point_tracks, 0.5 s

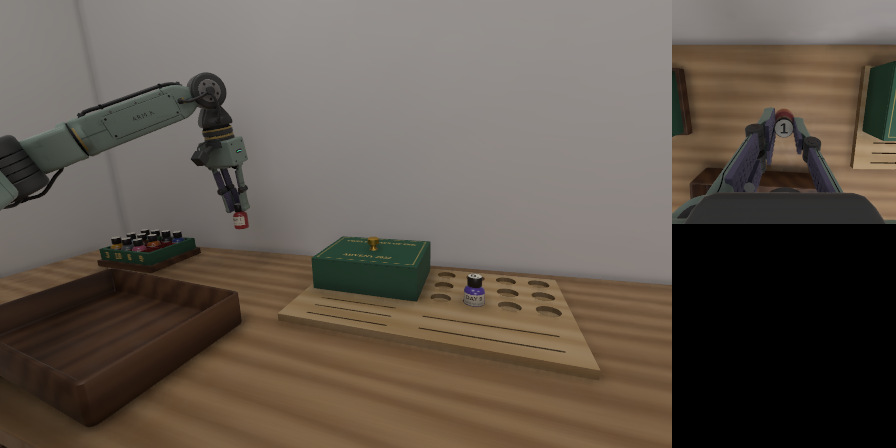R -230 -50 772, 15 90 41, 92 3 -40, 22. Base. Camera 293, -6 -97 -23
0: (222.7, 151.1, 0.723)
1: (230.2, 201.5, 0.781)
2: (244.5, 201.6, 0.764)
base: (0.000, 0.000, 0.000)

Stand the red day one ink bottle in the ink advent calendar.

0: (182.5, 153.8, 0.781)
1: (193.5, 200.5, 0.836)
2: (203.1, 200.6, 0.823)
